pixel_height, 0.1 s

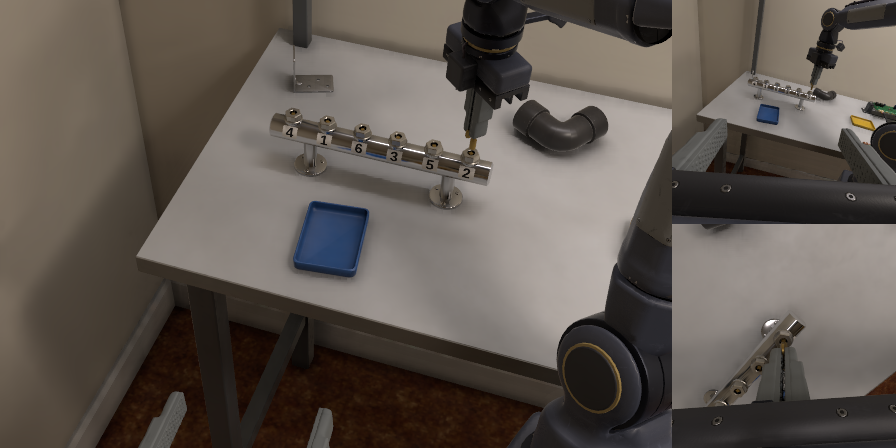R 185 757 874, 0 100 0, 46 0 -89, 2. L -58 639 385, 22 18 96, 97 -13 -19, 110. Camera 894, 1 73 68, 100 -2 0

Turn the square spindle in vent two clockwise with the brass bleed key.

R474127130500500500498 L246418255
